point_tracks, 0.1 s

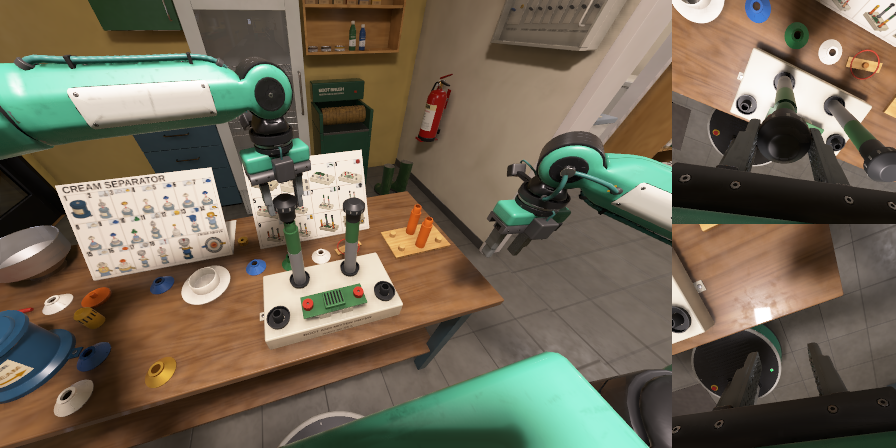R 358 56 485, 0 74 67, 100 -6 7, 50. L -105 -41 464, 0 74 67, 87 -34 37, 50. Base. Head -15 42. Camera 616, 0 -74 -67
0: (533.6, 204.7, 0.405)
1: (485.1, 249.8, 0.483)
2: (515.6, 247.5, 0.488)
10: (273.4, 147.0, 0.383)
11: (299.9, 198.2, 0.477)
12: (267.7, 208.5, 0.451)
base: (0.000, 0.000, 0.000)
head: (-0.262, 0.733)

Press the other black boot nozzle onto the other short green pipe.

0: (533.5, 204.6, 0.405)
1: (485.0, 249.8, 0.483)
2: (515.6, 247.5, 0.488)
10: (275.6, 152.2, 0.391)
11: (299.2, 202.3, 0.482)
12: (272.0, 211.2, 0.460)
